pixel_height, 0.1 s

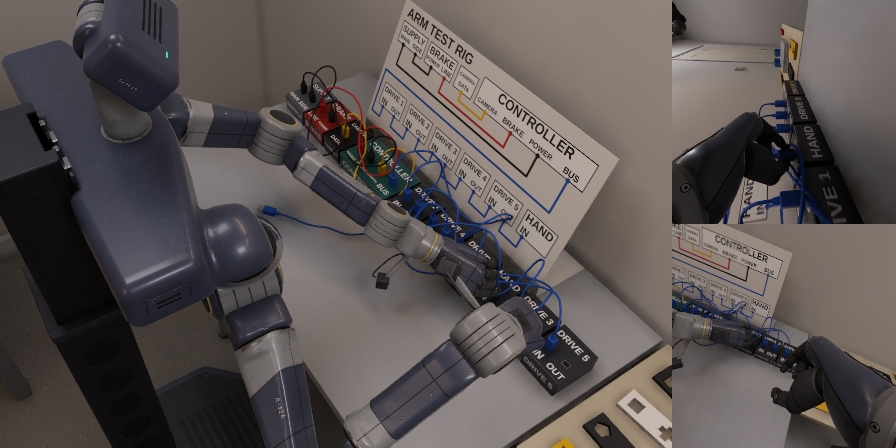R 232 885 574, -18 94 29, 85 -1 53, 15, tips 15 26 124, 15 68 126, 6 43 74, -10 40 66, -21 39 59. L 297 1057 793, 74 62 26, -48 21 85, 0, tips 10 -39 122, 15 -62 126, 7 -45 63, -10 -43 56, -22 -41 51. Base. Camera 1117, 0 74 67, 100 0 0

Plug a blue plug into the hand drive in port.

R487332233500500500500t500500500i500500500m500500500r500500499l500500500 L489285054504499503500t510469484i509541477m500500500r500500500l500500500 B500500500
